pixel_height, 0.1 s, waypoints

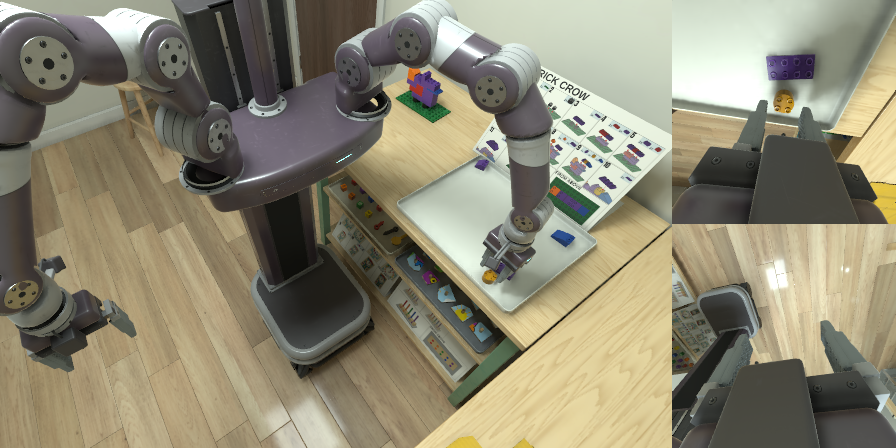R -418 630 220, 0 100 0, -83 0 -55, 94. L 375 809 463, 0 100 1, 55 1 -83, 44. Base. Camera 866, -1 80 60, 100 2 0

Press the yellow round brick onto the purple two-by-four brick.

R098343236500500500500 L493269054500499500500 B500500500
